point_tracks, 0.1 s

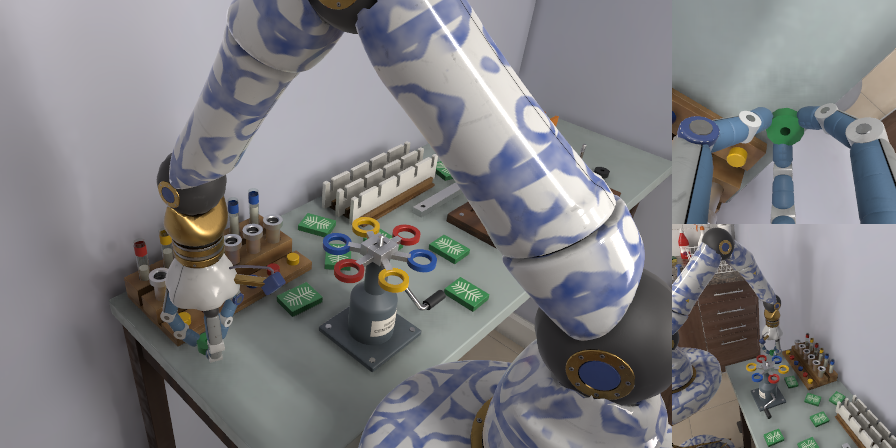R -171 155 809, -5 81 59, -60 45 -67, 24, tips 0 -19 146, 17 11 146, -18 9 146. Base. Camera 653, 5 -81 -58
0: (200.7, 270.7, 0.738)
1: (219.6, 329.3, 0.824)
2: (195.6, 348.1, 0.795)
3: (0.000, -0.019, 0.146)
4: (0.017, 0.011, 0.146)
5: (-0.018, 0.009, 0.146)
base: (0.000, 0.000, 0.000)

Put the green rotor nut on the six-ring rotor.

0: (201.7, 240.1, 0.714)
1: (217.0, 307.0, 0.794)
2: (200.9, 319.3, 0.774)
3: (0.000, 0.000, 0.135)
4: (-0.008, -0.005, 0.130)
5: (0.006, -0.004, 0.131)
base: (0.000, 0.000, -0.001)
